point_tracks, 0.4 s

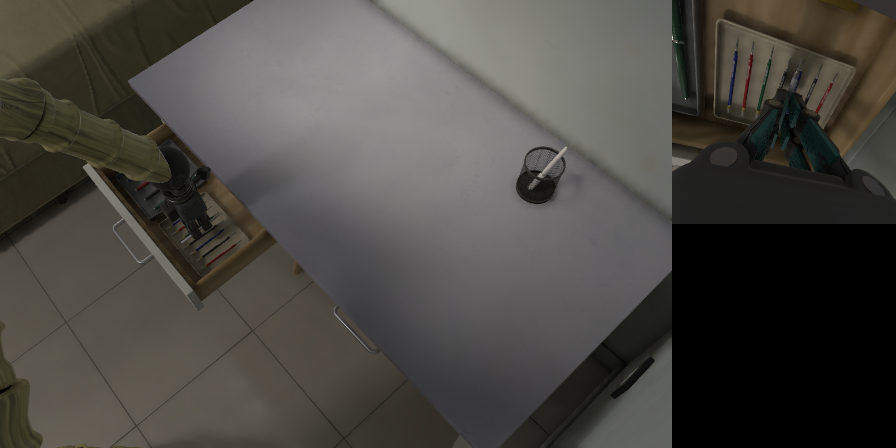R -311 5 1399, 7 48 87, 66 63 -40, 4. Camera 1916, -7 -48 -87
0: (182.7, 197.5, 1.294)
1: (194.7, 221.6, 1.403)
2: (200.8, 228.5, 1.394)

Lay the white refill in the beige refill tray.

0: (184.3, 199.6, 1.302)
1: (196.6, 224.1, 1.410)
2: (201.6, 229.7, 1.402)
